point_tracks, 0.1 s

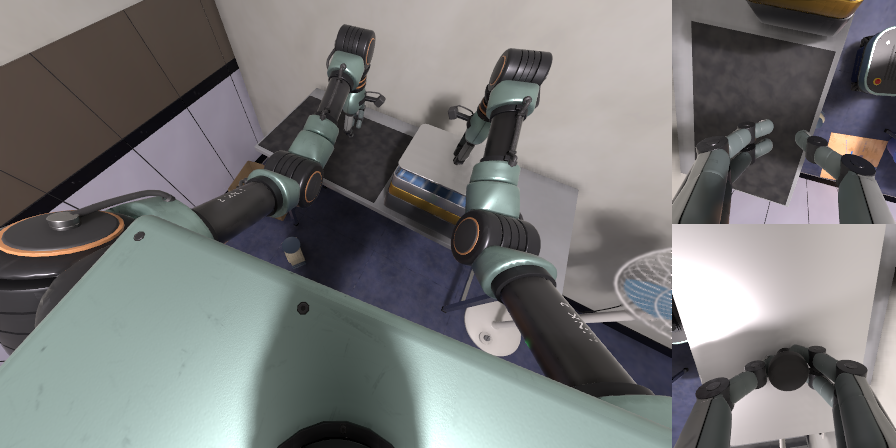R 347 -188 627, 6 38 92, 52 -80 30, 12, tips 0 -15 143, 12 14 145, -12 14 145. L 54 -301 703, 5 33 94, -37 88 -29, 24, tips 0 21 146, 12 -20 147, -12 -20 147. Base. Camera 1518, 0 -45 -89
0: (482.4, 121.8, 0.516)
1: (456.7, 159.9, 0.623)
2: (460.7, 151.9, 0.632)
3: (0.000, -0.015, 0.143)
4: (0.012, 0.014, 0.145)
5: (-0.012, 0.014, 0.145)
10: (353.0, 93.4, 0.589)
11: (349.7, 132.2, 0.696)
12: (354.5, 121.7, 0.709)
13: (0.000, 0.021, 0.146)
14: (0.012, -0.020, 0.147)
15: (-0.012, -0.020, 0.147)
base: (0.000, 0.000, 0.000)

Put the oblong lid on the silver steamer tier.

0: (477.0, 127.2, 0.533)
1: (454.4, 163.4, 0.638)
2: (456.7, 158.5, 0.645)
3: (0.000, 0.006, 0.134)
4: (0.012, -0.005, 0.136)
5: (-0.012, -0.005, 0.136)
10: (352.8, 93.5, 0.589)
11: (349.5, 132.3, 0.695)
12: (354.4, 121.7, 0.708)
